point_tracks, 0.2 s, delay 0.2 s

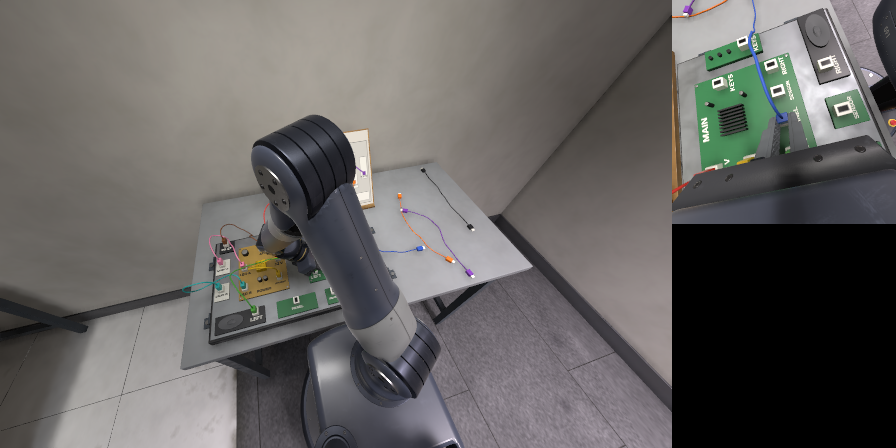R -33 128 723, 56 40 72, 26 75 -61, 15. Base. Head -15 51. Camera 722, 0 -63 -78
0: (299.7, 250.9, 0.636)
1: (323.6, 258.0, 0.733)
2: (326.0, 267.2, 0.712)
base: (0.000, 0.000, 0.000)
head: (-0.262, 0.889)

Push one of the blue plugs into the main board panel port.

0: (301.5, 253.6, 0.647)
1: (325.2, 262.1, 0.740)
2: (326.6, 267.4, 0.728)
head: (-0.261, 0.888)
